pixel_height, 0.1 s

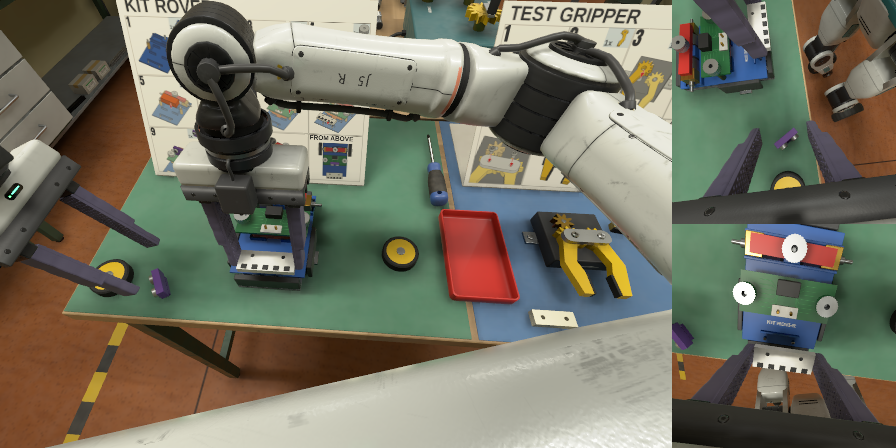R -96 384 205, 0 98 -18, 100 -1 -7, 79. L -271 379 192, 41 91 -2, -5 0 -100, 62. Base. Head -11 56. Camera 469, 0 83 56, 100 0 0

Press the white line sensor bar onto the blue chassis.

R262258072501500501490 L123268087500468494500 B500500500
